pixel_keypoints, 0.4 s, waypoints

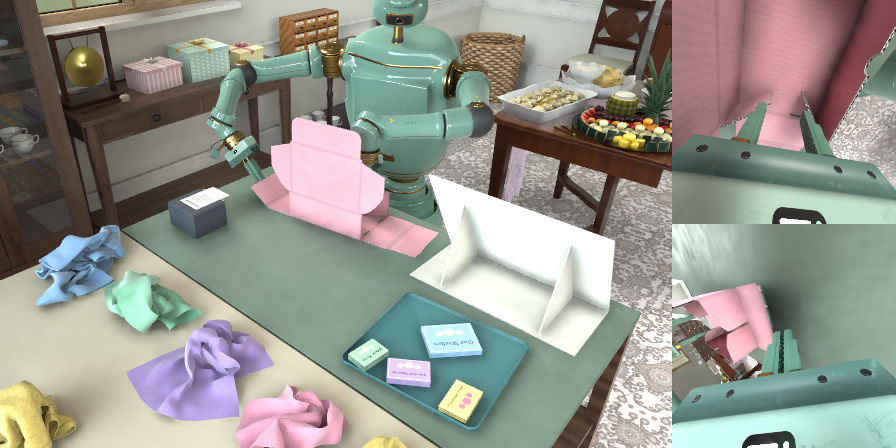R -237 -142 1773, 55 83 10, -65 35 67, 3. L 80 -70 1597, -2 86 52, 53 -43 73, 48. Base. Camera 1625, 1 -86 -52

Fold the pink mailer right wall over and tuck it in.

R409374485437415475425430493 L529405501532456500522469504 B500500499
